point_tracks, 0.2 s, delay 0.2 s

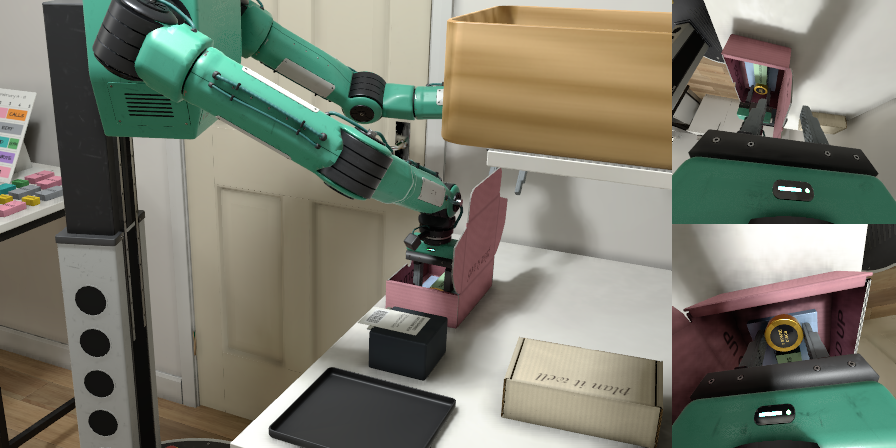R 203 145 1697, -1 94 34, -89 -17 43, 53. L 376 -83 1801, -27 94 -20, 90 17 -41, 50. Base. Camera 749, 1 -94 -34
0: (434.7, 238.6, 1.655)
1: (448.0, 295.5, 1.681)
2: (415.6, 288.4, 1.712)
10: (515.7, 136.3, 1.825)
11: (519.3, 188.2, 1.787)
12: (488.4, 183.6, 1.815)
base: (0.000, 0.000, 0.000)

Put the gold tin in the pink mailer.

0: (434.7, 240.6, 1.657)
1: (446.8, 297.0, 1.684)
2: (417.0, 290.5, 1.713)
10: (515.6, 136.2, 1.824)
11: (519.3, 188.2, 1.786)
12: (488.3, 183.6, 1.815)
